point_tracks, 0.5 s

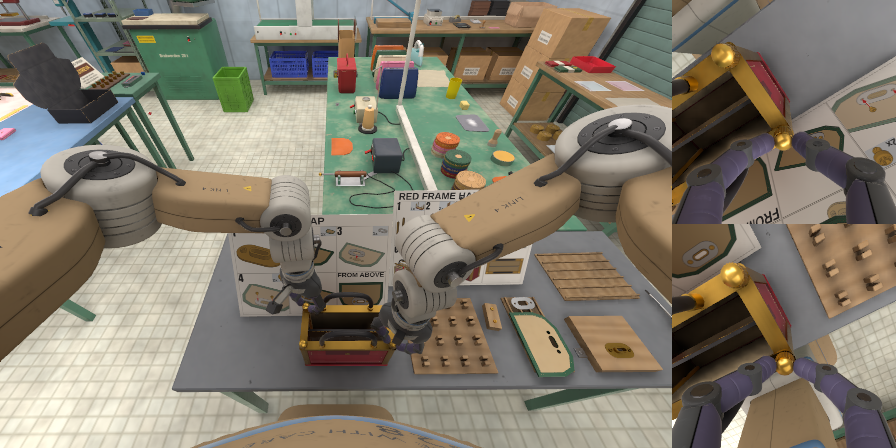R 121 248 538, -1 66 75, 87 38 -33, 13, tips 0 -15 146, 0 15 147. L -71 186 593, 0 67 74, -86 -37 34, 14, tips 0 15 147, 0 -16 147. Base. Head 0 48. Camera 730, 0 -67 -74
0: (404.8, 319.0, 0.448)
1: (385.3, 336.7, 0.544)
2: (400.2, 345.1, 0.533)
3: (0.000, -0.015, 0.146)
4: (0.000, 0.015, 0.147)
10: (299.1, 276.6, 0.504)
11: (298.5, 299.9, 0.598)
12: (310.6, 306.8, 0.587)
13: (0.000, 0.015, 0.147)
14: (0.000, -0.016, 0.147)
base: (0.000, 0.000, 0.000)
head: (-0.001, 0.837)

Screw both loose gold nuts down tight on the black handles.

0: (404.8, 319.0, 0.449)
1: (390.6, 336.3, 0.545)
2: (395.1, 345.8, 0.532)
3: (0.000, 0.010, 0.133)
4: (0.000, -0.020, 0.125)
10: (299.4, 277.3, 0.504)
11: (303.5, 300.0, 0.600)
12: (305.7, 307.8, 0.587)
13: (0.000, -0.010, 0.132)
14: (0.000, 0.021, 0.125)
